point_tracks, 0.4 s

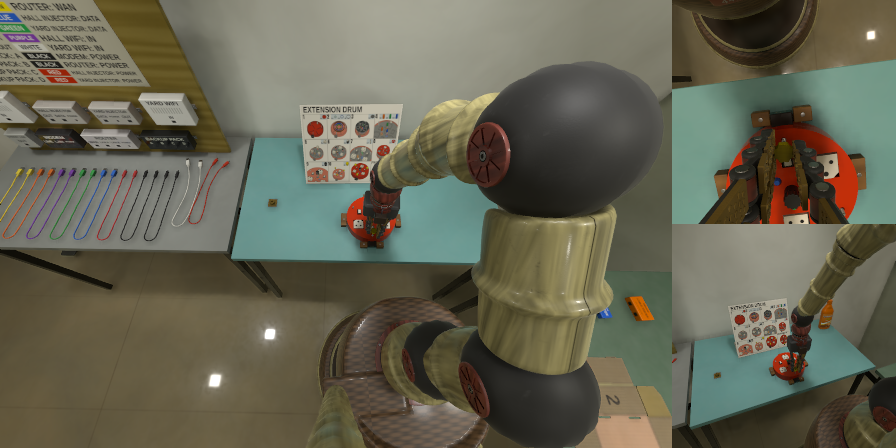R 120 17 863, 0 45 89, -99 -9 5, 17. Base. Camera 856, 0 -46 -89
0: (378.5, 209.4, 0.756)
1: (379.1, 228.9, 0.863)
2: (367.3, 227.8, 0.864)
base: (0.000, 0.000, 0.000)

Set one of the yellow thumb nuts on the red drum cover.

0: (377.6, 212.4, 0.770)
1: (376.9, 231.1, 0.876)
2: (368.1, 230.3, 0.878)
